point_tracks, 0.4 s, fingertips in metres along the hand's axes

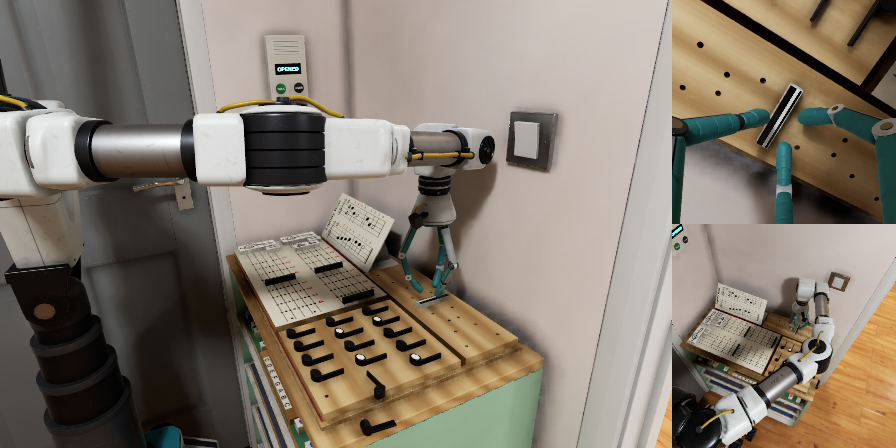R 196 130 822, 5 94 34, -41 -29 86, 30, tips 0 -22 199, 18 11 200, -18 11 200. Base. Camera 1249, -5 -94 -34
0: (431.8, 231.6, 0.782)
1: (437.7, 291.1, 0.800)
2: (422.7, 280.9, 0.844)
3 thumb: (0.000, -0.022, 0.199)
4 index: (0.018, 0.011, 0.200)
5 middle: (-0.018, 0.011, 0.200)
base: (0.000, 0.000, 0.000)

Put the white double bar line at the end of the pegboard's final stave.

0: (432.7, 232.3, 0.782)
1: (438.6, 291.7, 0.800)
2: (423.5, 281.4, 0.844)
3 thumb: (0.000, -0.021, 0.200)
4 index: (0.019, 0.011, 0.200)
